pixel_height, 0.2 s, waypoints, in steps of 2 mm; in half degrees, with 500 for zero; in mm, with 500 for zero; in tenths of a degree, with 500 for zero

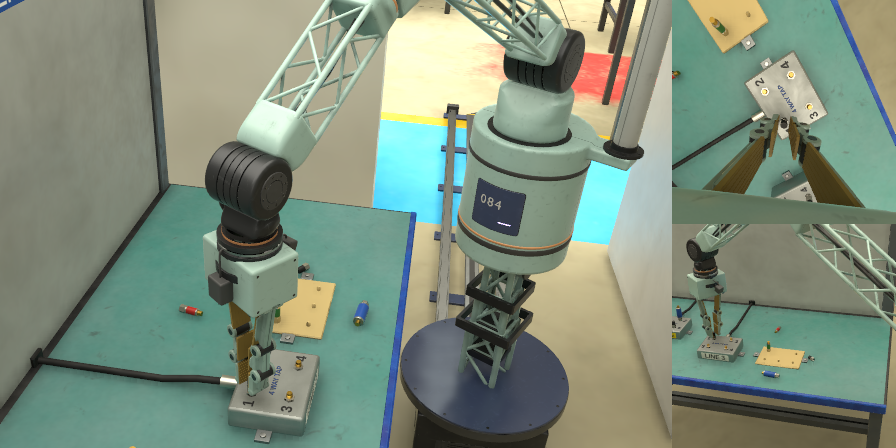R -89 809 855, 0 100 0, 67 0 -74, 20. Base. Camera 1771, 3 53 85, 100 -5 0

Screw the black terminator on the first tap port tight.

R251372481500504500500 B500500500
